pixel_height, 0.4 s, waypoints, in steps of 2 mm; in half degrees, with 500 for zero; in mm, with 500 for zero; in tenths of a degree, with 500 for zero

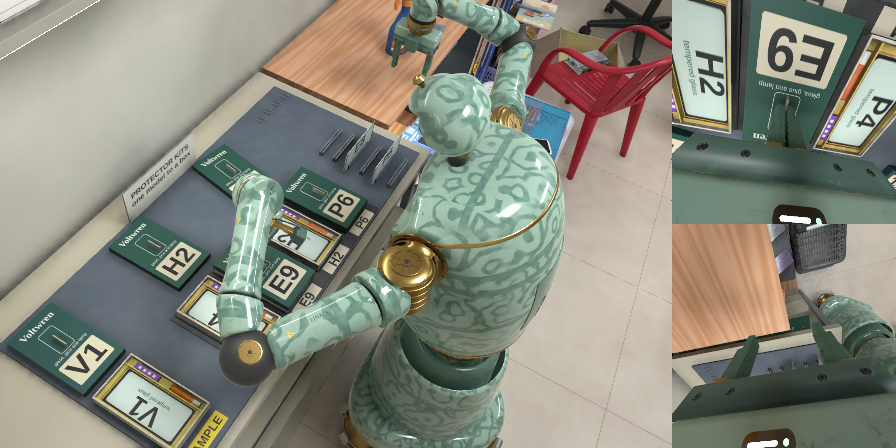R 294 925 1268, 0 100 0, 87 0 -49, 75. L -57 1018 693, -1 100 1, -49 1 -87, 1. Base. Camera 1898, 8 78 62, 99 -11 0

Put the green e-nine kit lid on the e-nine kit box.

R408067486 L256260438499500499499 B500500500
